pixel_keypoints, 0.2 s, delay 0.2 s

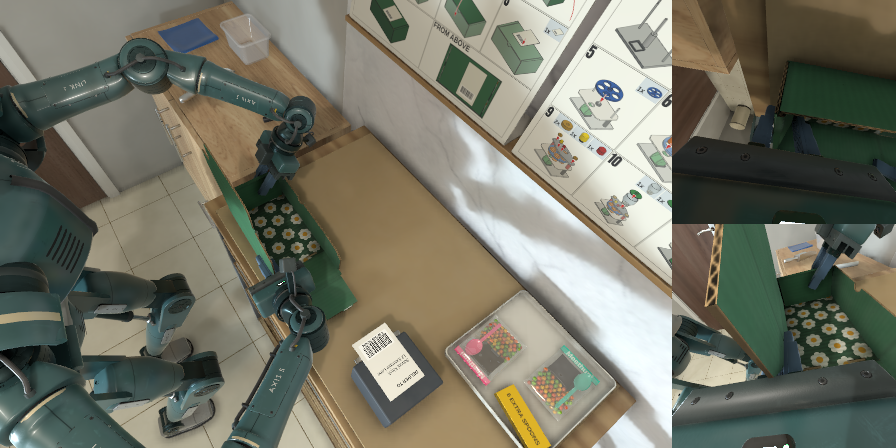R -147 75 814, -49 -49 72, 85 -45 28, 3. L -178 -92 942, -50 64 58, 47 77 -44, 25. Base. Camera 815, 2 -53 -85

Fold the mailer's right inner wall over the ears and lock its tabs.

R451608502425557504432551502 L443391493418450495411430485 B500500500
